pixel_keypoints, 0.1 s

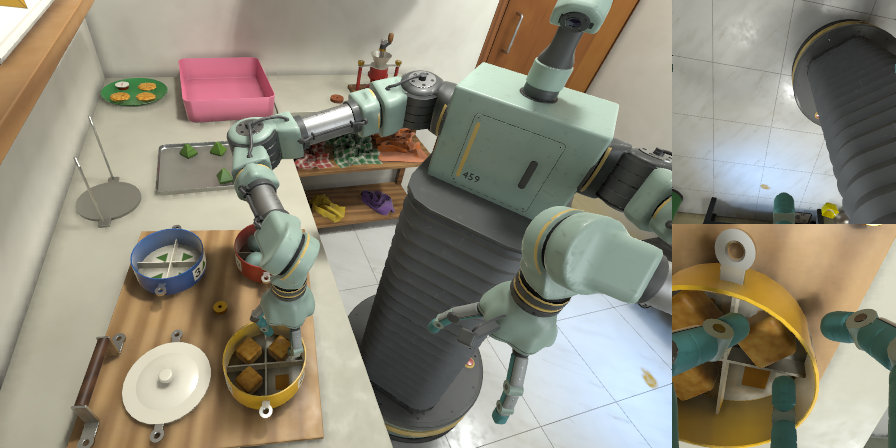R -96 214 725, -11 72 69, 99 16 -1, 52, tips 0 -34 146, 31 18 146, -29 17 147. L 222 195 549, -10 72 69, -83 -45 34, 142, tips 0 82 147, 71 -41 147, -71 -41 147. Base. Camera 732, 10 -72 -69

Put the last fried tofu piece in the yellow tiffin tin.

R449575482430627485466637484t500500500i499500500m500501500 L684628500 B500500500
